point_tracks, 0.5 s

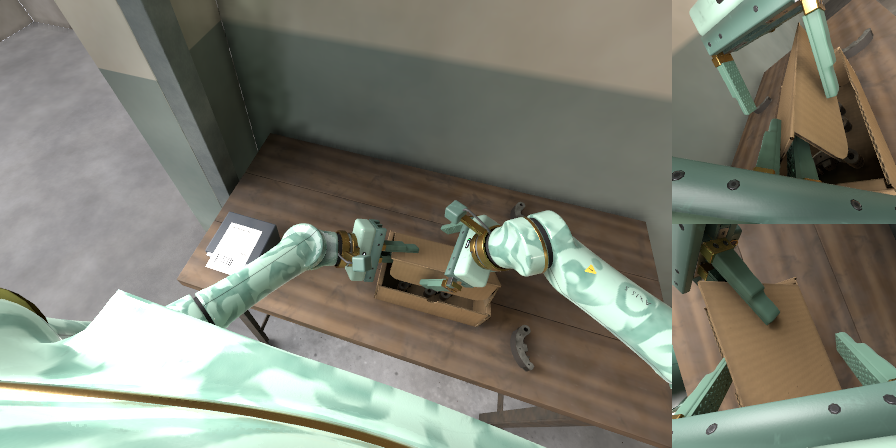R 198 61 625, -33 17 93, 44 -84 31, 110. L 147 57 637, 96 7 28, -18 91 38, 8. Base. Head 19 57. Camera 684, 0 -54 -84
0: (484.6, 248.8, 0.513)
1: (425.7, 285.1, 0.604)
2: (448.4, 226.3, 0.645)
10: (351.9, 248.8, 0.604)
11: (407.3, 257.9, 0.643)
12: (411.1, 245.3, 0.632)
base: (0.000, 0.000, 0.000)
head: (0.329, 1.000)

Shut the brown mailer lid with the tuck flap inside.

0: (481.0, 265.7, 0.507)
1: (422.2, 299.7, 0.599)
2: (445.4, 239.3, 0.638)
10: (348.4, 263.8, 0.622)
11: (404.6, 265.1, 0.656)
12: (407.7, 255.5, 0.641)
